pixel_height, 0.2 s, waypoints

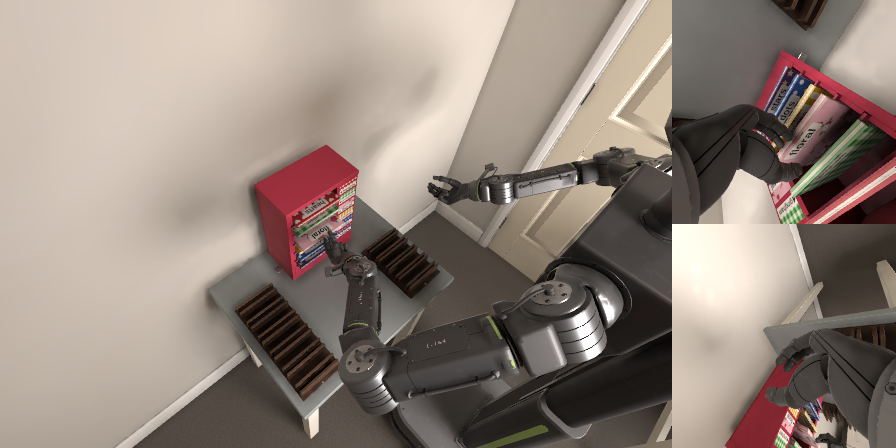R 344 844 813, -91 -14 38, -10 99 11, 29, tips 13 18 105, 20 61 106, 5 60 105, -8 33 55, -18 32 50. L 13 858 601, -36 -14 92, 10 -99 -11, 29, tips 13 -19 105, 20 -61 106, 5 -60 105, -8 -34 55, -18 -32 49. Base. Camera 1076, 3 80 60, 100 -4 0

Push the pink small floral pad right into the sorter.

R433182232t500500499i500500500m500500500l500500500 L323231220500500500499t500500500i499501500m499500500r500500500l500500500
